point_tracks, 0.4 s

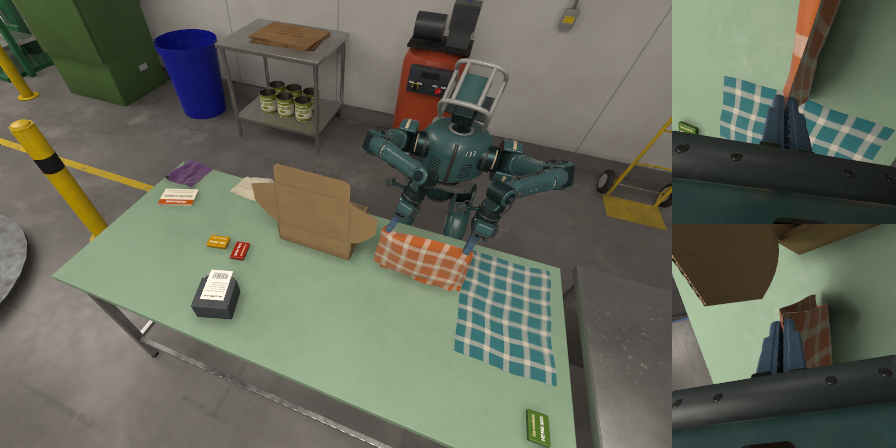R 180 13 1114, -44 74 51, 33 -40 86, 3. L 417 83 1057, -27 82 50, 33 -41 85, 2. Base. Camera 1857, 2 -68 -74
0: (408.5, 199.1, 1.052)
1: (388.1, 228.2, 1.104)
2: (389.4, 225.5, 1.123)
10: (484.6, 217.9, 0.997)
11: (465.9, 247.4, 1.067)
12: (465.9, 250.8, 1.048)
base: (0.000, 0.000, 0.000)

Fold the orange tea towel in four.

0: (408.7, 193.8, 1.110)
1: (389.4, 221.5, 1.163)
2: (390.5, 219.3, 1.180)
10: (481.5, 211.2, 1.054)
11: (463.9, 239.8, 1.123)
12: (463.8, 242.5, 1.106)
